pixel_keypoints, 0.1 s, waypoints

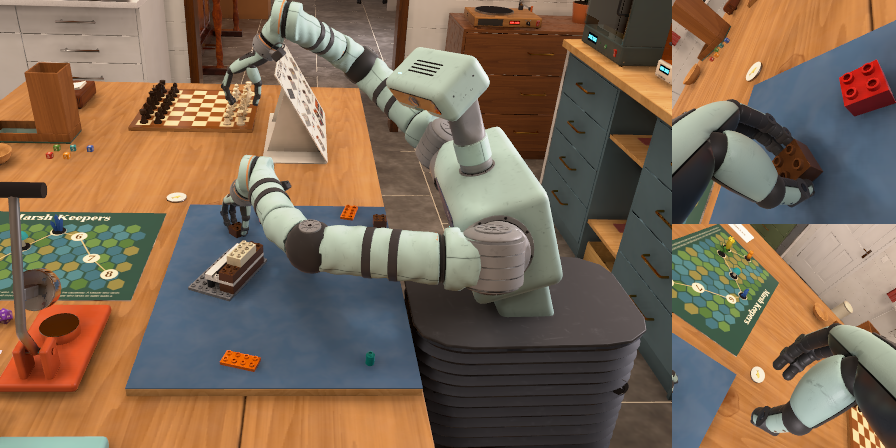R -206 -276 1410, -3 87 50, -99 -9 11, 39, tips 13 13 105, 21 65 105, 5 65 105. L -228 9 1467, -4 87 50, 69 38 -62, 29, tips 13 -17 105, 20 -59 106, 6 -59 106. Base. Camera 775, 3 -87 -50

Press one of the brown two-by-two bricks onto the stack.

R405233500419315500396312500t500499500i500500500m501500500 L399434500405507503397500496t501482495i499509497m499507496 B501500500
